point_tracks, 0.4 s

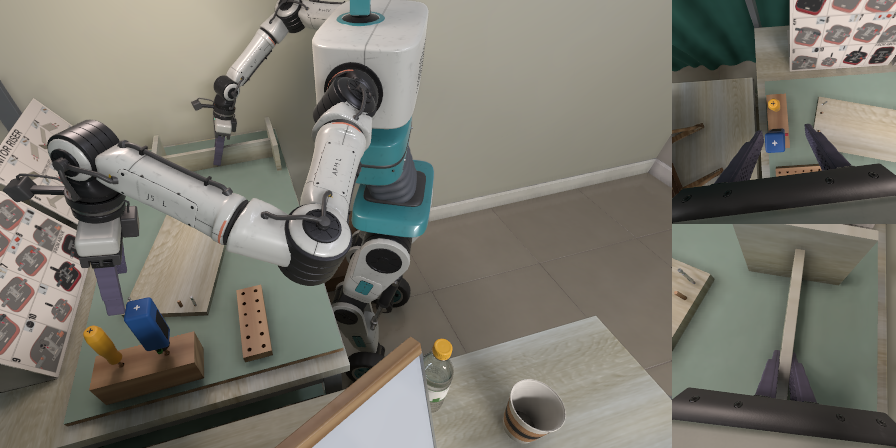R -414 -224 1322, -30 75 59, -27 -66 70, 16. L -362 104 627, -22 75 63, -33 -66 67, 76. Base. Camera 1534, -4 -72 -69
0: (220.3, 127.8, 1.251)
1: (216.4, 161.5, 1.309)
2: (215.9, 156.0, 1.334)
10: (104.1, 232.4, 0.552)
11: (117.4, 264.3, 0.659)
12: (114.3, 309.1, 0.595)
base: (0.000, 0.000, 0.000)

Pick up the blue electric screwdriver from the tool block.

0: (220.3, 127.7, 1.251)
1: (216.3, 160.3, 1.314)
2: (216.0, 157.2, 1.328)
10: (70.3, 201.0, 0.595)
11: (92.6, 243.7, 0.692)
12: (99.0, 263.6, 0.659)
